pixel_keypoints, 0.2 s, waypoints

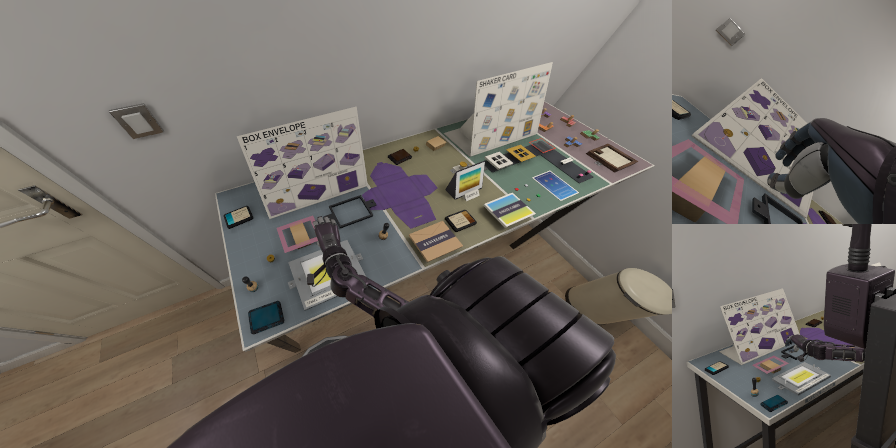R -53 18 690, -22 -18 96, -22 -95 -23, 18, tips 13 24 104, 18 54 105, 3 55 106, -11 55 102, -23 57 92. Base. Head -29 57. Camera 709, 0 -54 -84

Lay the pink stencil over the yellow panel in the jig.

R488522498483518500479497497t500500500i500500500m500500500r500500500l500501500 B500500500
